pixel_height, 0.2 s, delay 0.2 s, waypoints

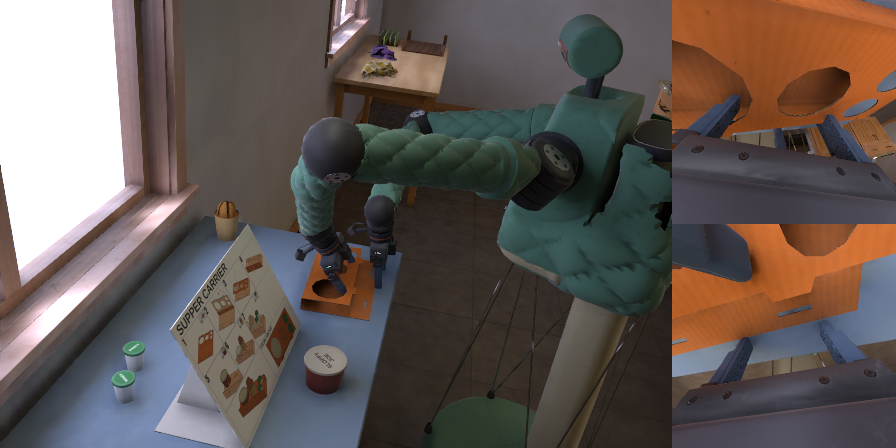R 223 959 1502, 13 99 -1, 18 -1 98, 89. L 124 937 1453, 49 84 23, 12 -32 94, 110. Base. Camera 972, 5 47 88, 100 -10 0

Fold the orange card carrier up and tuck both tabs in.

R377272018492500503501 L346276028501500501501 B500500500
